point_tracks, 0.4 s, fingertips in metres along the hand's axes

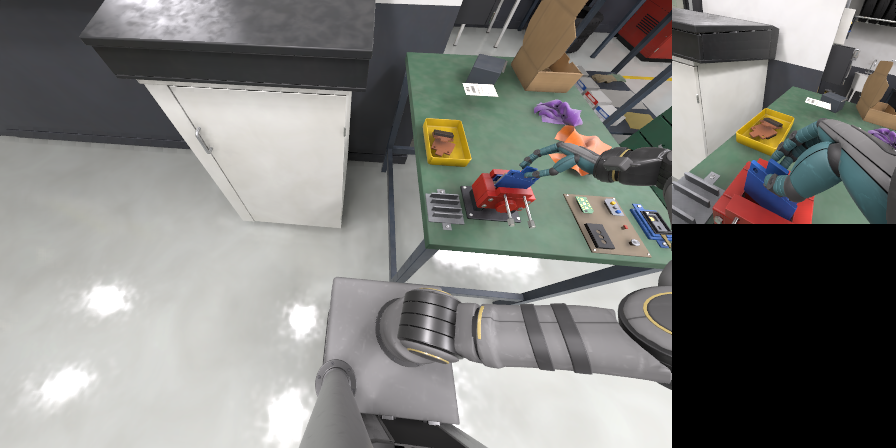R 463 -131 539, -55 29 78, 12 -90 42, 15, tips 13 26 104, 20 54 106, 5 54 105. Base. Camera 563, 0 -49 -87
0: (601.5, 139.5, 0.445)
1: (529.3, 174.5, 0.531)
2: (525.8, 162.7, 0.546)
3 thumb: (0.013, 0.026, 0.104)
4 index: (0.020, 0.054, 0.106)
5 middle: (0.005, 0.054, 0.105)
base: (0.000, 0.000, 0.000)

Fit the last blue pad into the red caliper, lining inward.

0: (603.4, 133.1, 0.444)
1: (532.2, 171.5, 0.524)
2: (527.3, 160.3, 0.541)
4 index: (0.020, 0.053, 0.106)
